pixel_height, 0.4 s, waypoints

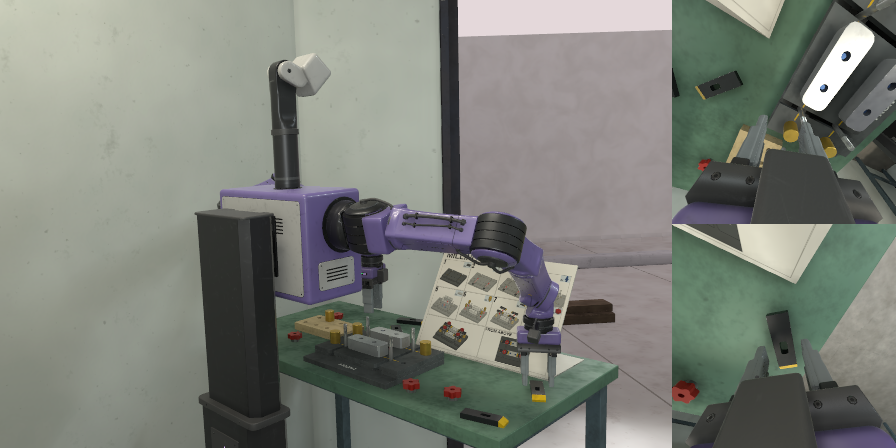R 450 578 1418, -1 100 0, 97 1 -23, 48. L 89 494 1811, 0 100 0, -49 0 -87, 46. Base. Camera 613, -1 13 99, 100 4 0

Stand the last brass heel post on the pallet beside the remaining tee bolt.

R537379035 L340296115500500501500 B500500500
